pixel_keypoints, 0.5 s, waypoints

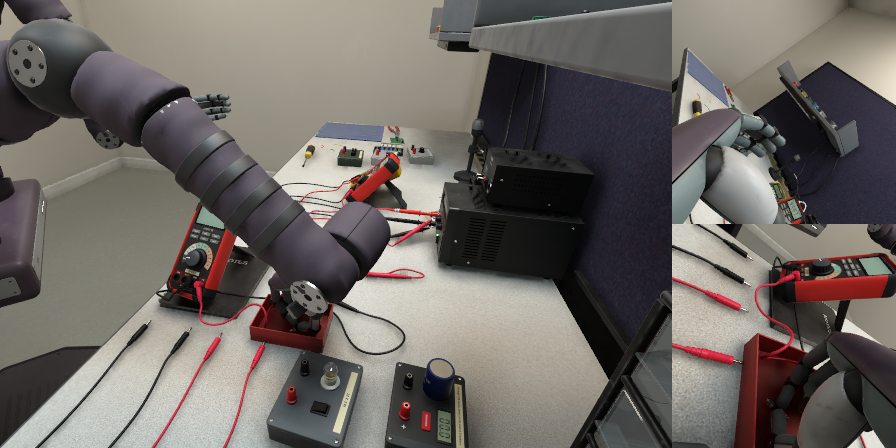R -64 176 613, 4 83 56, -78 -32 53, 0, tips 18 30 122, 18 48 122, 7 37 68, -9 35 60, -22 34 54. L -324 -305 919, 95 7 -31, -30 49 -81, 114, tips 15 24 137, 21 -109 141, 4 -109 141, -13 -110 136, -28 -111 118. Camera 1206, 3 -88 -47

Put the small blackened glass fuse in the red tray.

R454573500469657495456645505t498492499i498514500m500499509r500498509l500498506 L337325500358331500389314500
